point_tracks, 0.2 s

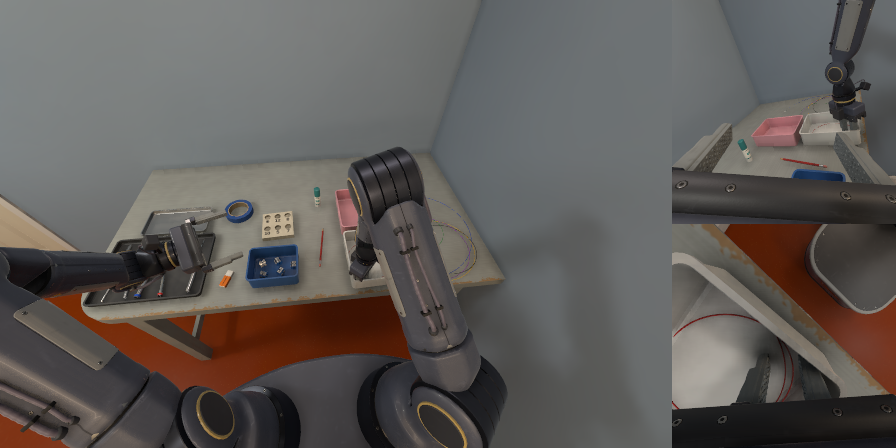R 90 176 829, 0 64 77, -59 62 -52, 30. L -272 27 632, 86 -34 37, 44 87 -23, 110. Base. Camera 1592, 0 -64 -77
0: (365.3, 256.2, 0.737)
1: (365.6, 270.0, 0.842)
2: (357.7, 280.9, 0.816)
10: (177.0, 251.2, 0.587)
11: (237.6, 256.3, 0.617)
12: (220.3, 211.6, 0.646)
base: (0.000, 0.000, 0.000)

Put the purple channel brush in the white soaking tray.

0: (365.3, 256.3, 0.736)
1: (365.6, 270.0, 0.842)
2: (357.7, 280.9, 0.816)
